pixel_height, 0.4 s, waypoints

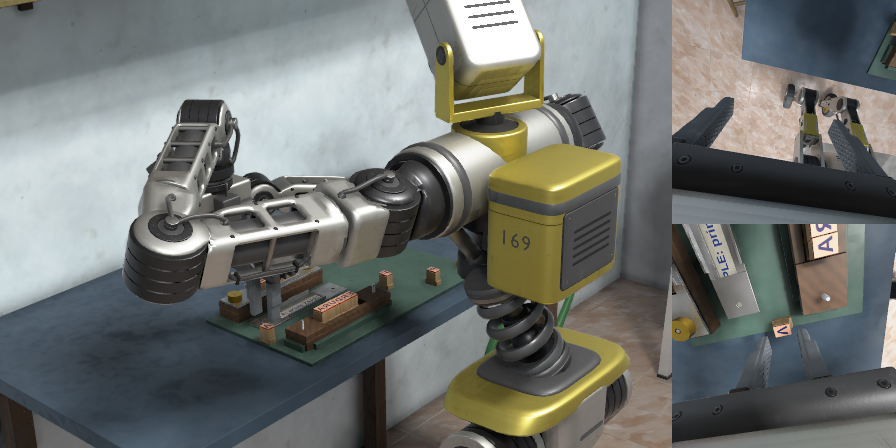R -146 826 1699, 0 100 1, 75 0 -66, 32. L -186 622 1419, 0 100 0, 68 0 74, 110. Base. Camera 895, -1 37 93, 100 3 0

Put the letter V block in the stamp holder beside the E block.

R265326036500500500500 L215267272 B500500500
